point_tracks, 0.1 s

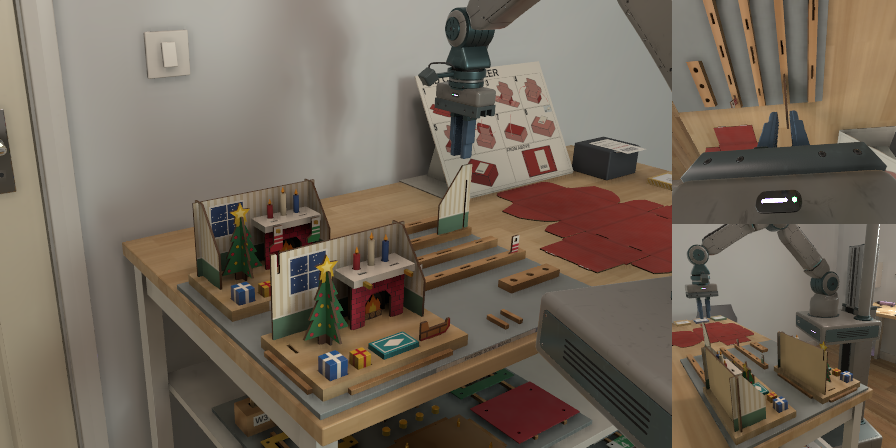R 235 -138 1369, -1 93 36, -57 -30 77, 16. Camera 549, 1 -93 -36
0: (464.8, 85.3, 1.326)
1: (466.9, 151.5, 1.355)
2: (453.5, 147.2, 1.383)

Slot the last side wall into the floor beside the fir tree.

0: (464.7, 94.1, 1.337)
1: (466.8, 159.6, 1.366)
2: (453.5, 155.1, 1.394)
